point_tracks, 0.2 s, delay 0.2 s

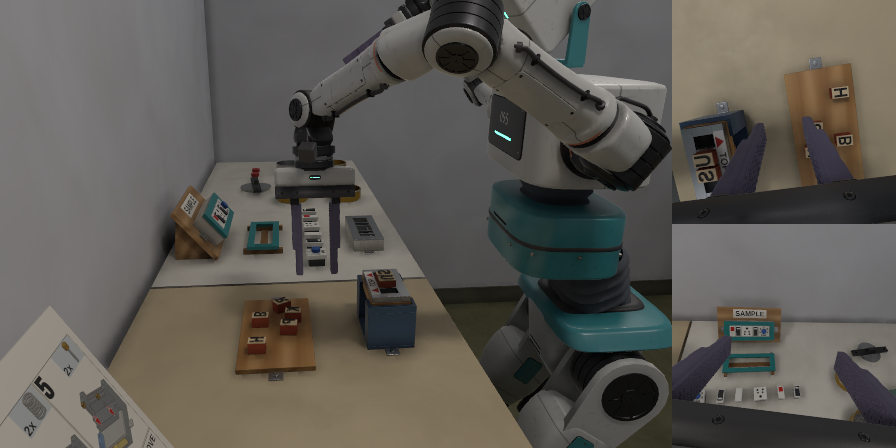R 38 -423 1389, -81 53 26, 9 -33 94, 128. L -32 71 910, 2 99 16, -100 3 -7, 46. Base. Camera 505, 0 -95 -31
0: (388.7, 29.5, 1.358)
1: (348.0, 59.9, 1.320)
2: (351.6, 57.6, 1.459)
10: (314.0, 194.5, 0.891)
11: (296.3, 266.1, 0.908)
12: (335.3, 264.6, 0.913)
base: (0.000, 0.000, 0.000)

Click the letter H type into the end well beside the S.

0: (388.6, 29.5, 1.358)
1: (347.8, 59.9, 1.319)
2: (351.5, 57.6, 1.459)
10: (264.0, 236.7, 0.861)
11: (246.7, 305.5, 0.896)
12: (286.5, 304.6, 0.899)
